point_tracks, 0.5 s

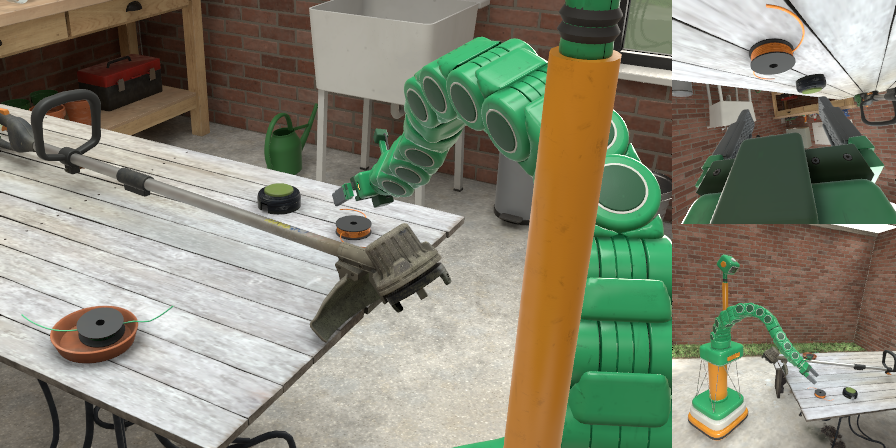R 50 -63 1747, -35 19 92, -90 20 -39, 94. Camera 1574, 0 -90 -44
0: (381.9, 179.1, 1.637)
1: (382.6, 187.8, 1.769)
2: (334.5, 198.0, 1.725)

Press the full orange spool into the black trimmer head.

0: (380.7, 183.2, 1.649)
1: (380.3, 190.3, 1.781)
2: (332.9, 200.7, 1.736)
